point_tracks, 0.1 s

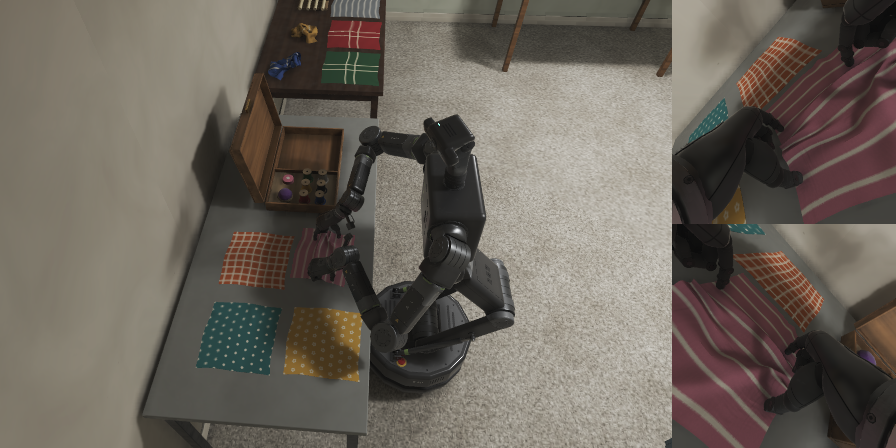R -37 53 1902, 2 62 78, -99 9 -5, 55, tips 15 -1 125, 15 94 126, 6 44 72, -10 40 64, -22 40 58. L -57 199 1785, 2 62 78, 96 20 -18, 49, tips 15 -4 125, 15 -92 126, 6 -43 68, -10 -41 61, -21 -40 55. Base. Camera 2336, -2 -62 -78
0: (324.9, 217.4, 1.808)
1: (335.0, 235.2, 1.904)
2: (316.7, 236.9, 1.900)
3: (0.015, -0.001, 0.125)
4: (0.015, 0.094, 0.126)
5: (0.006, 0.044, 0.072)
6: (-0.010, 0.040, 0.064)
7: (-0.022, 0.040, 0.058)
10: (318.6, 257.3, 1.691)
11: (328.7, 277.1, 1.779)
12: (311.5, 273.1, 1.792)
13: (0.015, -0.004, 0.125)
14: (0.015, -0.092, 0.126)
15: (0.006, -0.043, 0.068)
16: (-0.010, -0.041, 0.061)
17: (-0.021, -0.040, 0.055)
base: (0.000, 0.000, 0.000)

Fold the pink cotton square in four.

0: (324.9, 217.9, 1.811)
1: (334.0, 235.6, 1.907)
2: (318.0, 237.2, 1.904)
3: (0.015, 0.006, 0.125)
4: (0.015, 0.090, 0.126)
5: (0.006, 0.044, 0.069)
6: (-0.010, 0.040, 0.061)
7: (-0.021, 0.040, 0.056)
10: (318.5, 257.6, 1.693)
11: (328.9, 277.3, 1.780)
12: (311.4, 273.3, 1.793)
13: (0.015, -0.003, 0.125)
15: (0.006, -0.043, 0.071)
16: (-0.010, -0.041, 0.062)
17: (-0.021, -0.039, 0.057)
